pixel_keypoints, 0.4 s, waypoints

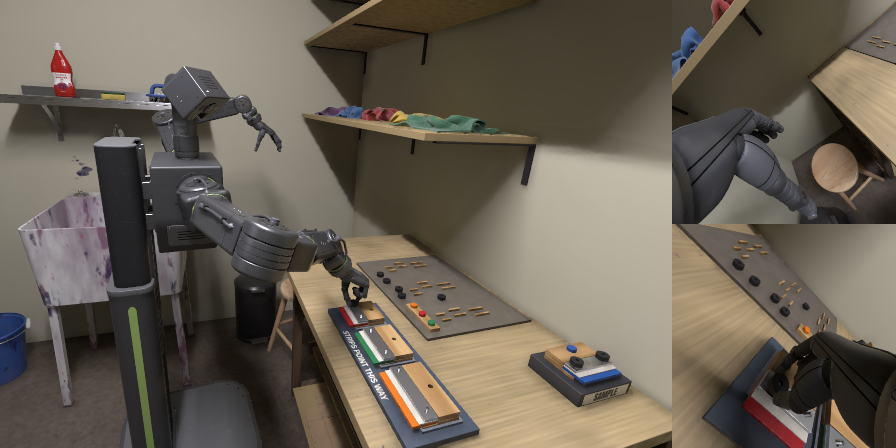R 48 211 984, -6 95 31, 93 -7 37, 8, tips 5 25 104, 18 54 105, 5 37 59, -8 35 53, -18 33 48. L -287 -314 1507, -6 95 31, -92 7 -39, 81, tips 13 10 103, 18 -89 104, 3 -90 105, -11 -90 102, -24 -88 86. Base. Camera 559, 6 -95 -31

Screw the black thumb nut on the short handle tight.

R519553500513614501520612498t507497500i494504500m500500500l500500500 L431343500 B500500500
